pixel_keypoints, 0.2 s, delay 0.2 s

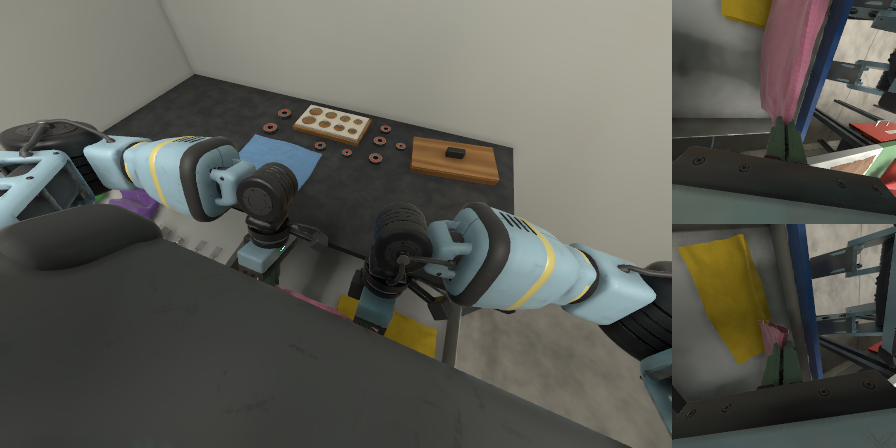R 53 186 408, -15 81 56, -35 49 -80, 2. L -129 120 450, -15 81 56, -36 49 -80, 2. Base. Head 23 57. Camera 1258, 0 -54 -84

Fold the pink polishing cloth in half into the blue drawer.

R538615459522674454520687462 L423544461422618466427609457 B500500500
